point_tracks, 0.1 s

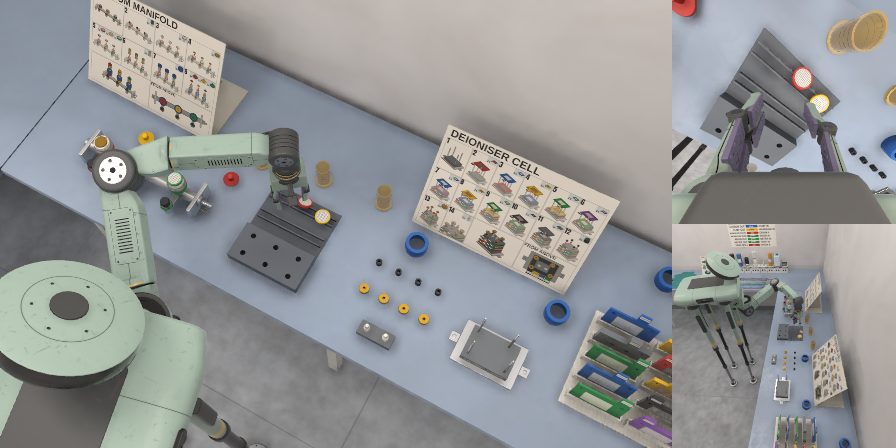R -110 -67 1840, 1 40 92, 98 -18 6, 52. Base. Camera 1771, -2 -40 -92
0: (286.9, 173.7, 1.730)
1: (276.1, 198.4, 1.838)
2: (304.7, 193.3, 1.842)
base: (0.000, 0.000, 0.000)

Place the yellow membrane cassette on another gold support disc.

0: (306.5, 181.1, 1.747)
1: (295.3, 205.8, 1.854)
2: (323.2, 199.2, 1.860)
